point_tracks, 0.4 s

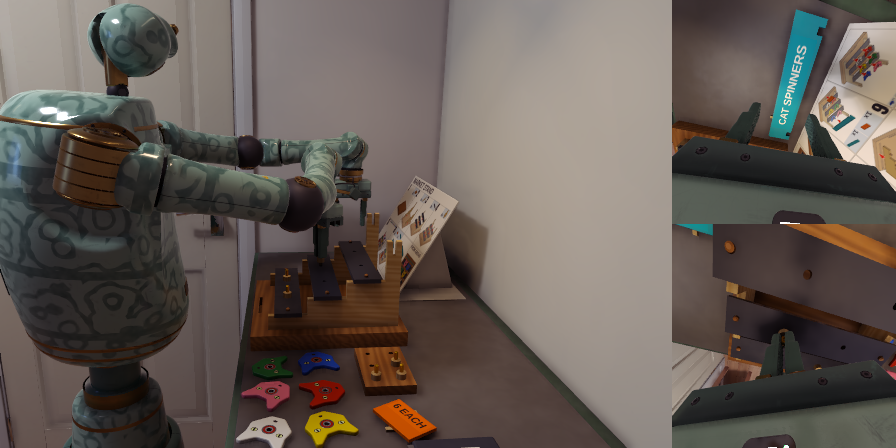R -36 65 1205, -2 97 25, 59 21 -78, 5. L 39 -7 1481, -2 97 24, 99 -1 15, 63. Base. Camera 504, 2 -97 -24
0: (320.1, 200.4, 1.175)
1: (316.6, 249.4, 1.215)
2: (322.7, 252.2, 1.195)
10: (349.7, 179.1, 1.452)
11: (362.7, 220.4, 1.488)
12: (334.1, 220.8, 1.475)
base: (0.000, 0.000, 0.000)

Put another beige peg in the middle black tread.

0: (319.9, 208.1, 1.179)
1: (317.0, 257.0, 1.217)
2: (321.8, 259.3, 1.202)
